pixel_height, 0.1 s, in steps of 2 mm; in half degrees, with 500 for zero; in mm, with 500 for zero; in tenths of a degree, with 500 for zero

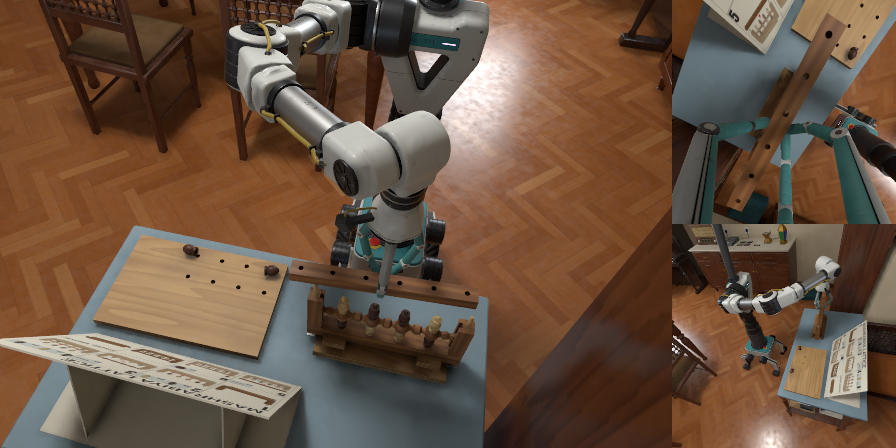R 114 729 484, 0 100 0, 21 0 98, 17, tips 0 -30 199, 7 5 197, -4 5 197. Base. Camera 1758, 4 77 63, 100 -5 0

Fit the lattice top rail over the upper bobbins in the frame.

R395284504500500500485t500528491i498483496m504480494 B500500500
